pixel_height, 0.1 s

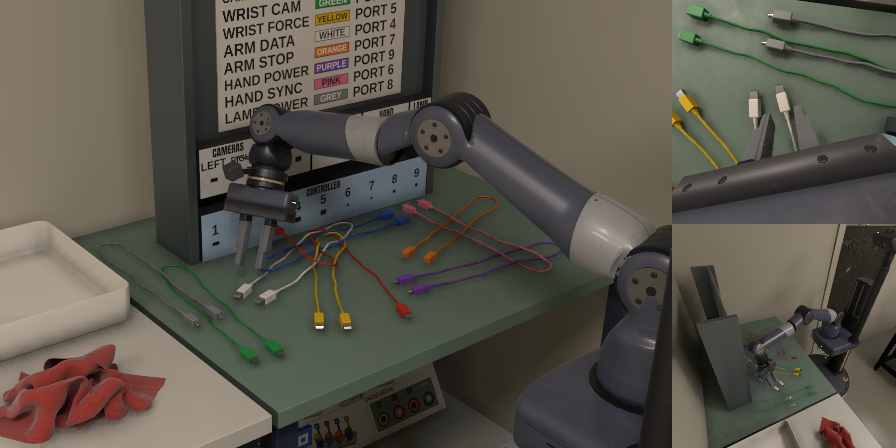R -124 743 1522, -17 89 -42, -93 0 37, 27. Base. Camera 795, 1 40 91, 100 -2 0

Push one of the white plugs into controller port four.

R250261050500498501500 B500500500
